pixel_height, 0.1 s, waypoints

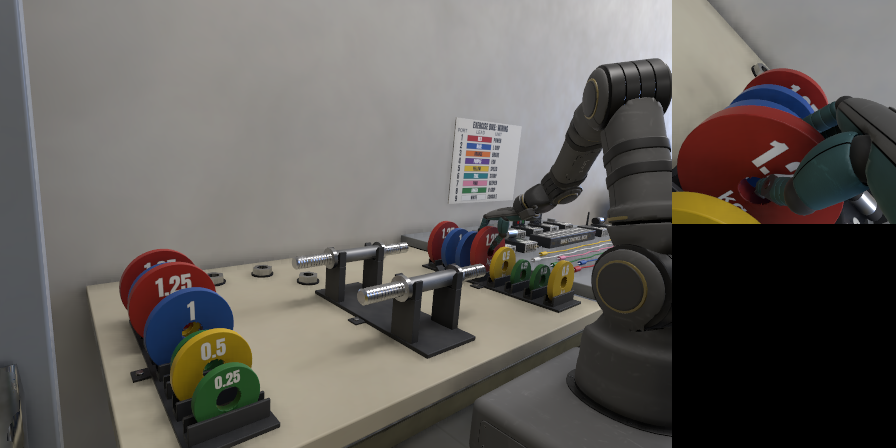R 388 206 948, -14 97 19, -56 -24 79, 7, tips 13 28 104, 20 48 105, 7 48 105. Base. Camera 301, 1 18 98, 100 -4 0

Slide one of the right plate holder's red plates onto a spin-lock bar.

R488241100499500499493t503528487i497487494m497487493 B500500500
